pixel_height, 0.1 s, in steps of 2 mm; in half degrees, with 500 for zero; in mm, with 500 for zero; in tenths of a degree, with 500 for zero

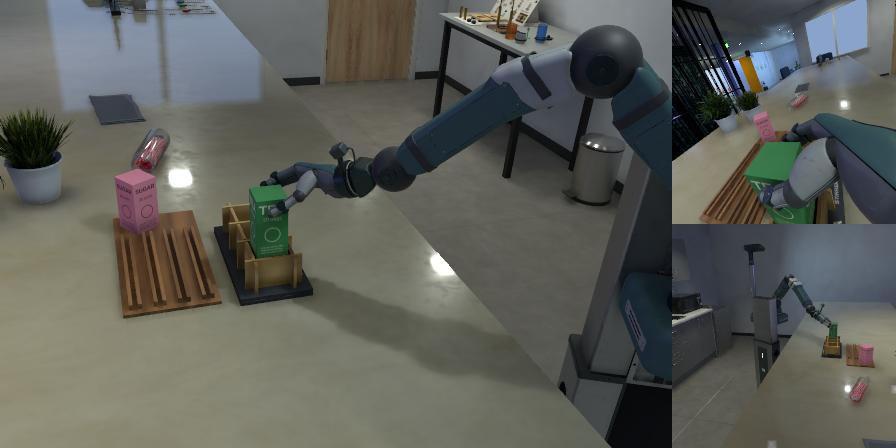R -91 542 1061, -80 52 -28, -33 0 94, 53, tips 15 12 125, 24 79 125, 6 80 125. Base. Camera 1712, 2 48 88, 100 -5 0

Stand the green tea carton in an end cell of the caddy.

R268209577500500500485t501510499i499495500m500495499 B500500500
